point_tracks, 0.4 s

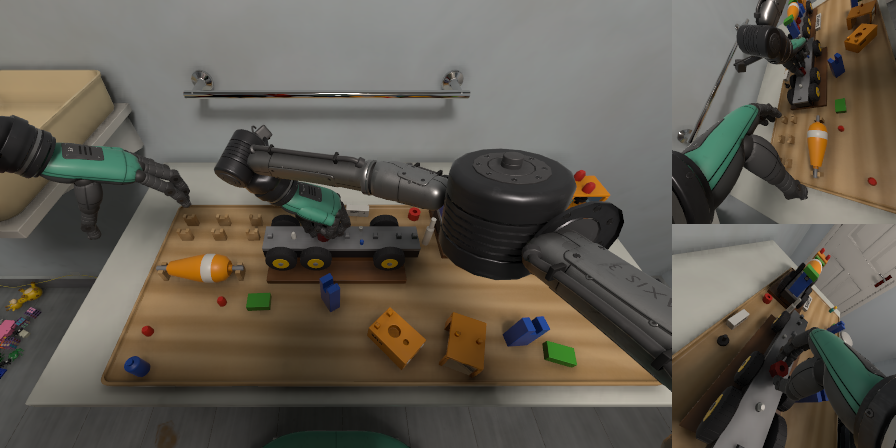R -25 13 586, 3 65 76, 99 -9 4, 20, tips 14 29 124, 24 65 126, 6 64 125, -10 43 56, -22 41 51. L -302 -12 468, -1 64 77, -85 40 -35, 96, tips 15 19 120, 21 -112 120, 4 -113 121, -12 -113 118, -29 -110 98. Base. Head 0 43. Camera 1291, 0 -64 -77
0: (317.2, 183.7, 0.495)
1: (311.7, 230.4, 0.585)
2: (332.3, 228.5, 0.587)
3: (0.014, 0.029, 0.124)
4: (0.024, 0.065, 0.126)
5: (0.006, 0.064, 0.125)
6: (-0.010, 0.043, 0.056)
7: (-0.022, 0.041, 0.051)
10: (95.0, 151.9, 0.376)
11: (99.6, 230.7, 0.448)
12: (179.5, 201.3, 0.488)
13: (0.015, 0.019, 0.120)
14: (0.021, -0.112, 0.120)
15: (0.004, -0.113, 0.121)
16: (-0.012, -0.113, 0.118)
17: (-0.029, -0.110, 0.098)
base: (0.000, 0.000, 0.000)
head: (0.001, 0.751)

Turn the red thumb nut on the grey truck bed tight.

0: (317.3, 183.9, 0.494)
1: (311.4, 226.6, 0.592)
2: (333.5, 233.3, 0.579)
3: (0.014, 0.025, 0.124)
4: (0.023, 0.069, 0.126)
5: (0.006, 0.068, 0.125)
6: (-0.010, 0.042, 0.056)
7: (-0.021, 0.041, 0.052)
10: (95.1, 151.6, 0.376)
11: (99.8, 230.4, 0.448)
12: (179.6, 201.0, 0.488)
13: (0.015, 0.019, 0.119)
15: (0.004, -0.112, 0.122)
17: (-0.029, -0.111, 0.098)
head: (0.002, 0.751)
